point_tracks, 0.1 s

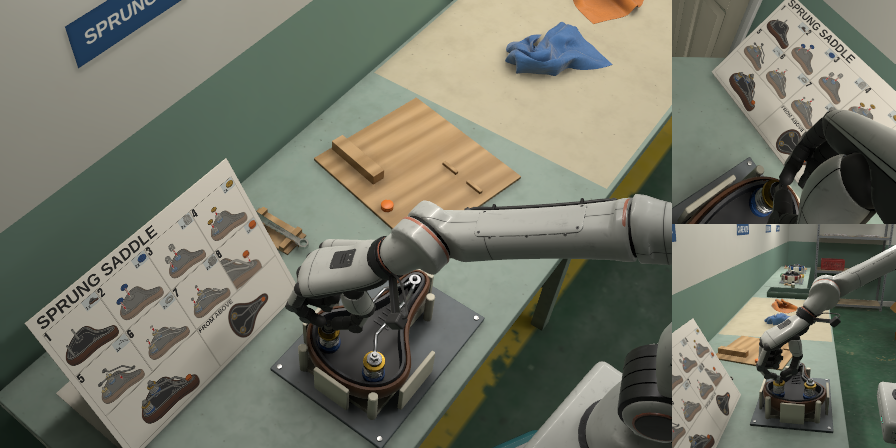R -12 166 1336, -3 63 78, -96 -23 15, 0, tips 24 51 154, 26 80 157, 9 63 106, -14 58 94, -30 56 85. Base. Camera 1256, -1 -63 -77
0: (329.1, 282.0, 1.242)
1: (333.3, 325.1, 1.334)
2: (321.7, 322.1, 1.337)
3: (0.024, 0.051, 0.154)
4: (0.026, 0.080, 0.157)
5: (0.009, 0.063, 0.106)
6: (-0.014, 0.058, 0.094)
7: (-0.030, 0.056, 0.085)
base: (0.000, 0.000, 0.000)

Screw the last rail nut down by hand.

0: (329.0, 282.1, 1.242)
1: (334.1, 325.4, 1.334)
2: (320.9, 322.0, 1.337)
3: (0.026, 0.048, 0.155)
4: (0.025, 0.083, 0.157)
